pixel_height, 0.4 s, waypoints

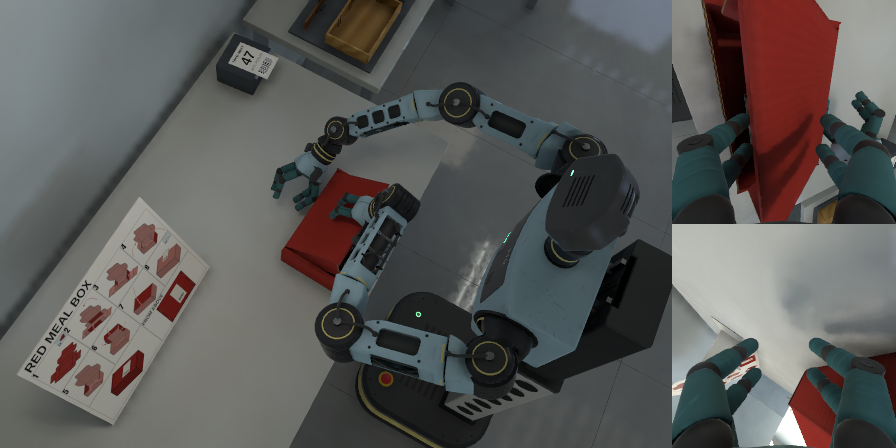R 47 1540 694, -55 66 -51, 82 53 -21, 52, tips 19 -34 131, 19 34 131, -19 34 131, -19 -34 131. L 198 1453 598, -33 93 19, -79 -38 47, 72, tips 19 45 131, 19 -43 131, -19 -43 131, -19 45 131. Base. Camera 1594, 10 92 37, 99 -11 0

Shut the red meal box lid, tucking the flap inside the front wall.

R287195053500500500501t500500500i500500501m500501500r500500499 L356220160501501500510t500505500i500493500m500493499r500506500 B500500500
